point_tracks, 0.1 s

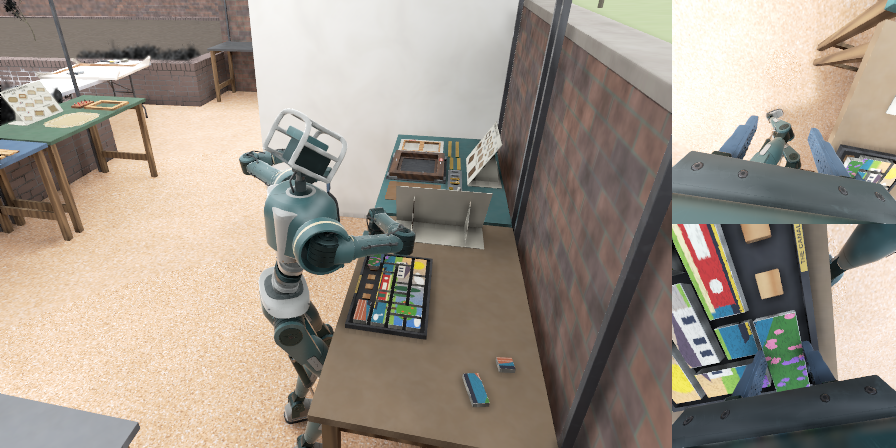R 168 146 1962, 1 87 50, -98 -10 19, 49. L -75 -148 2123, 2 86 50, 97 10 -21, 70. Base. Camera 1983, -1 -86 -50
0: (375.2, 233.1, 1.902)
1: (382.3, 258.0, 1.955)
2: (366.3, 256.2, 1.968)
10: (317.8, 167.2, 2.062)
11: (328.2, 192.0, 2.114)
12: (309.5, 190.3, 2.132)
base: (0.000, 0.000, 0.000)

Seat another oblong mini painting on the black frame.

0: (374.9, 235.3, 1.910)
1: (381.0, 260.0, 1.964)
2: (367.0, 258.3, 1.976)
10: (317.8, 167.2, 2.063)
11: (328.2, 192.0, 2.114)
12: (309.5, 190.3, 2.132)
